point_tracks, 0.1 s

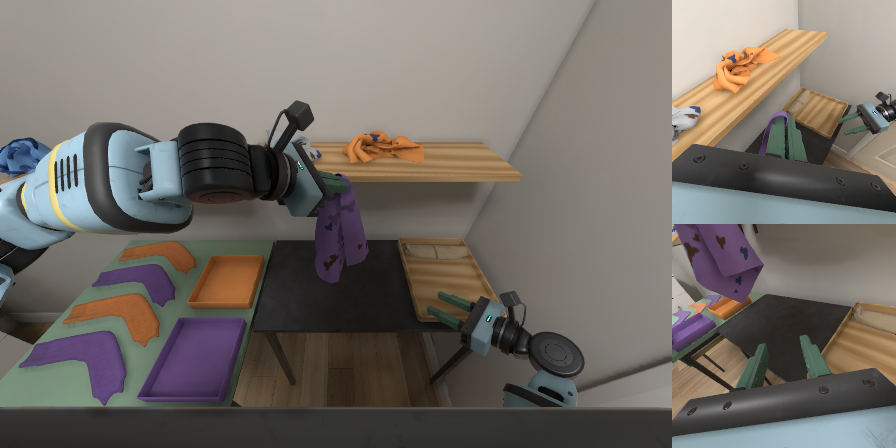R 251 196 551, -66 -20 72, 72 -46 53, 45. L 7 -71 405, 67 -4 74, 47 79 -38, 2. Base. Head 0 42. Camera 679, 0 -74 -67
0: (494.5, 329.1, 0.464)
1: (430.6, 311.3, 0.534)
2: (443.2, 294.4, 0.568)
10: (282.9, 175.7, 0.316)
11: (341.7, 188.1, 0.400)
12: (335.9, 179.3, 0.409)
base: (0.000, 0.000, 0.000)
head: (0.001, 0.733)

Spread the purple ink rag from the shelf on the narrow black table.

0: (492.4, 326.3, 0.467)
1: (429.2, 308.3, 0.532)
2: (440.1, 292.3, 0.565)
10: (279.7, 171.4, 0.314)
11: (341.0, 186.3, 0.396)
12: (335.3, 176.7, 0.406)
